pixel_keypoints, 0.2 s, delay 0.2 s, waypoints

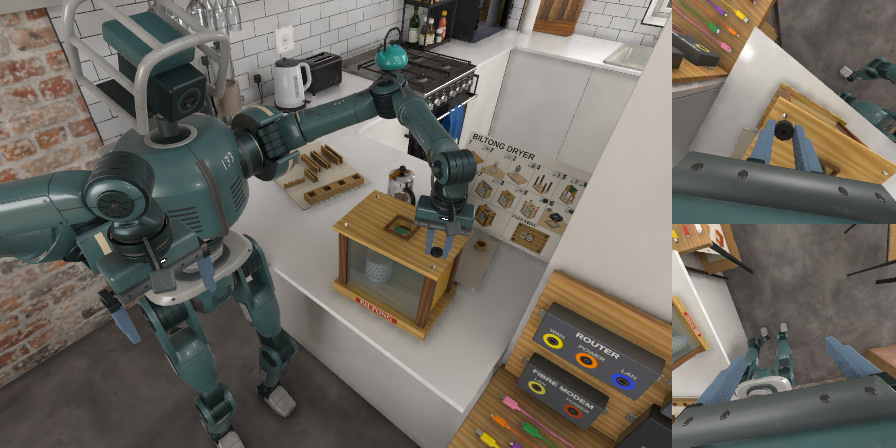R -233 118 574, 1 76 65, -68 48 -56, 110. L 218 56 867, 1 76 65, -94 -21 25, 25. Base. Camera 899, 0 -76 -65

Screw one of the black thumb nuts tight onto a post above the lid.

R311530499 L608484517589547510607548521 B501500500
